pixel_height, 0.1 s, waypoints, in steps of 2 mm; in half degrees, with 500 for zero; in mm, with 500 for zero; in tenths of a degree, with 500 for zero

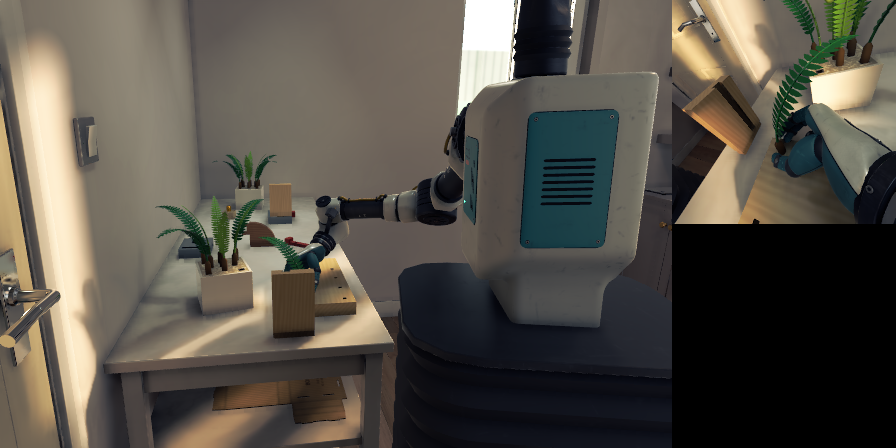R -75 452 1056, 14 62 -77, -99 3 -16, 25, tips 15 27 124, 23 67 125, 7 67 125, -10 40 66, -22 39 60. Base. Camera 1269, 0 26 97, 100 -1 0

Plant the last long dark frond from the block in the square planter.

R303289408500500500491t500504500i500495500m500495500r500500499l500500500 B500500500
